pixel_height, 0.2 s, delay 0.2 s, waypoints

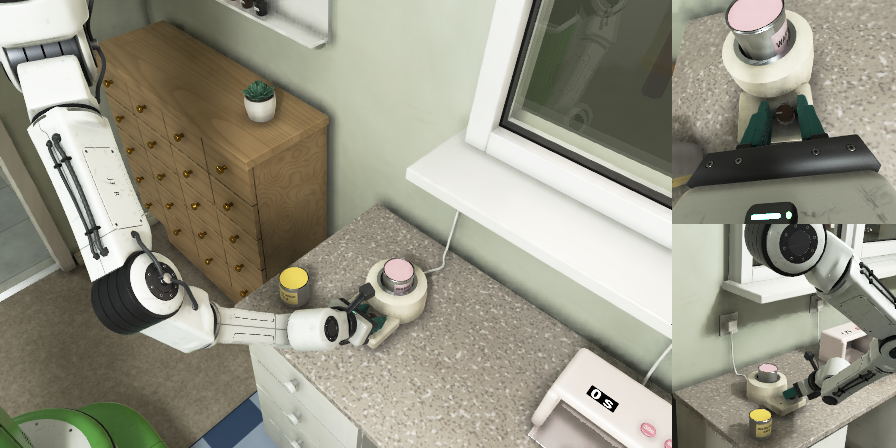R 89 958 664, 52 64 57, 74 1 -67, 37. Camera 1010, 1 71 70, 100 -1 0

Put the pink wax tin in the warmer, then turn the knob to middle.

R371316052500501499463
